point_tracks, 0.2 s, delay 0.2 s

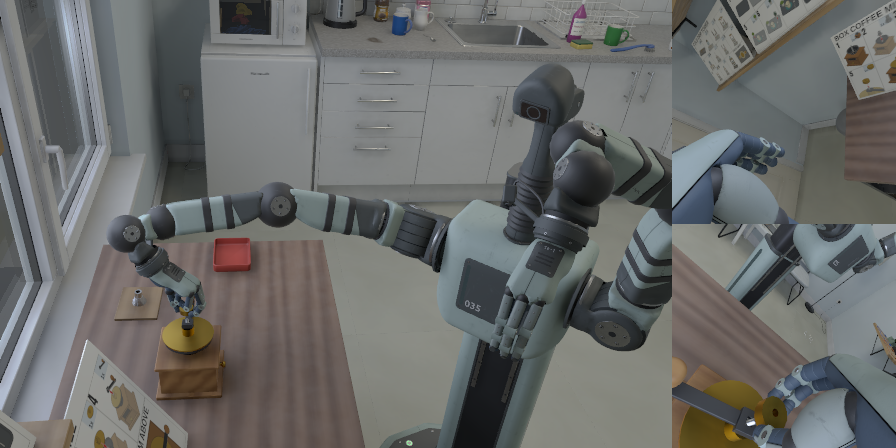R -301 171 1237, -6 83 55, 99 14 -10, 19, tips 14 23 104, 20 55 105, 5 53 104, -9 36 47. L 227 128 787, -6 84 54, 57 -42 71, 81, tips 13 10 103, 18 -89 104, 3 -89 105, -11 -90 102. Base. Camera 1023, 7 -84 -54
0: (180.6, 260.4, 1.172)
1: (175.9, 306.8, 1.239)
2: (194.5, 309.7, 1.235)
3: (0.014, 0.023, 0.104)
4: (0.020, 0.055, 0.105)
5: (0.005, 0.053, 0.104)
6: (-0.009, 0.036, 0.047)
10: (535.0, 246.8, 0.722)
11: (526.4, 303.5, 0.823)
12: (497.6, 345.4, 0.751)
13: (0.013, 0.010, 0.103)
14: (0.018, -0.089, 0.104)
15: (0.003, -0.089, 0.105)
16: (-0.011, -0.090, 0.102)
base: (0.000, 0.000, 0.000)

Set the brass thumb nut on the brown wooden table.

0: (210.3, 261.9, 1.141)
1: (207.5, 308.9, 1.211)
2: (218.6, 312.1, 1.205)
3: (0.015, 0.038, 0.099)
4: (0.019, 0.046, 0.103)
5: (0.005, 0.048, 0.102)
6: (-0.009, 0.035, 0.047)
10: (536.5, 246.6, 0.722)
11: (527.5, 303.3, 0.823)
12: (498.8, 345.1, 0.751)
